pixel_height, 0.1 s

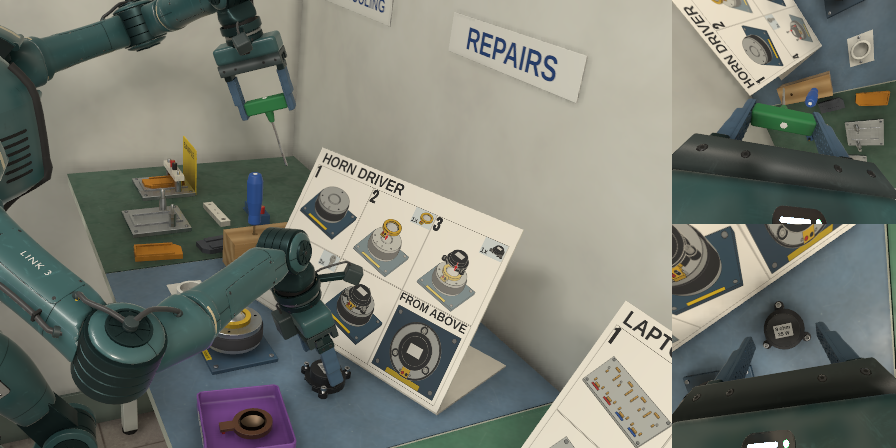R 35 663 934, 32 94 14, 44 -2 -90, 85. L -87 370 1254, 35 94 3, -93 34 14, 75. Base. Camera 707, 4 42 91, 100 -9 0

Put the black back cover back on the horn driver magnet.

R323365030500501500500 L266106337500500500490 B500500500
